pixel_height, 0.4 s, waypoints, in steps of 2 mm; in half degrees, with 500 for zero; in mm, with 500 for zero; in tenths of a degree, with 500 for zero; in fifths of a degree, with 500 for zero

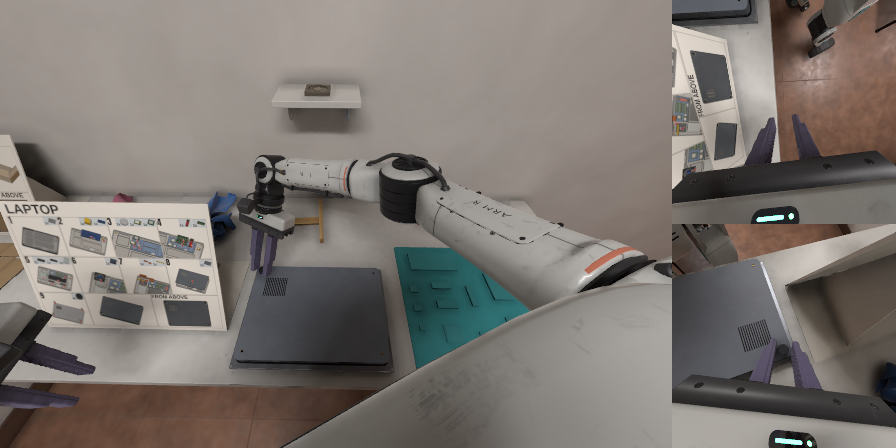R -194 518 327, -21 89 -41, -88 0 47, 28. L -423 450 65, 0 100 0, 8 0 -100, 31. Base. Head -24 47. Camera 1367, 0 73 68, 100 0 0

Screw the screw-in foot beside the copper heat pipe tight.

R261267424501486500500 L073384459500500500501 B500500500
